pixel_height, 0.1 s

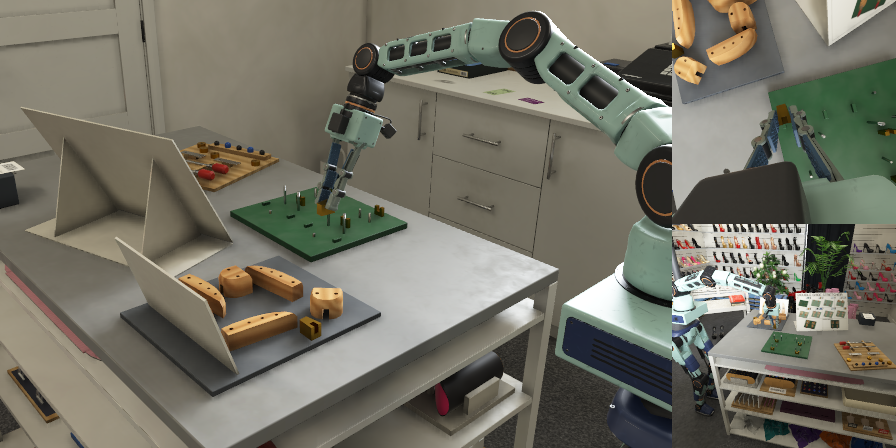R -10 528 1334, -32 91 -27, -64 0 77, 21. Base. Camera 638, 0 40 92, 100 -1 0

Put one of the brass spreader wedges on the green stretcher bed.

R328197111500500500491 B503500500
